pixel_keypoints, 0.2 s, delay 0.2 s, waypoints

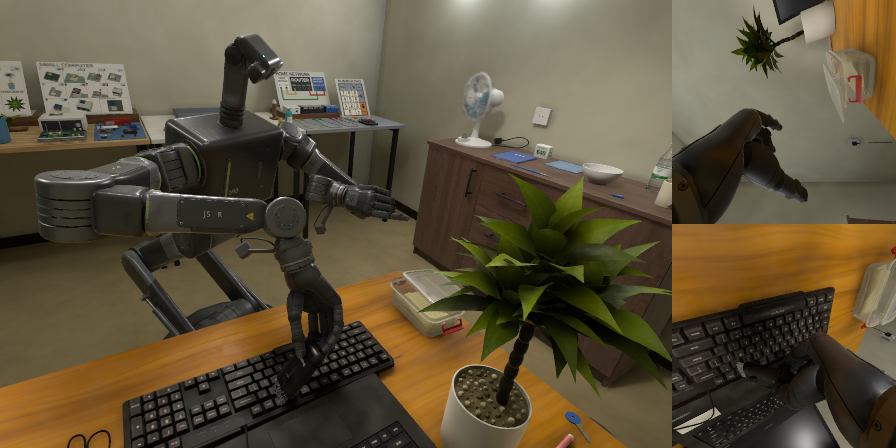R -49 209 599, 0 87 -49, 51 42 75, 12, tips 15 33 124, 18 60 126, 4 59 125, -13 59 121, -27 56 110. L 154 -20 912, 95 25 17, -15 -9 98, 66, tips 15 8 124, 16 -102 125, 6 -43 74, -10 -40 66, -21 -39 60. Base. Camera 535, 6 -90 -43

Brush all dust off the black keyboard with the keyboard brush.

R521564572520656587526660570t501526490i502480492m501493496r500498499 L515468500556485496565488504t500500501i500500500m500500500l501501499 B500501500
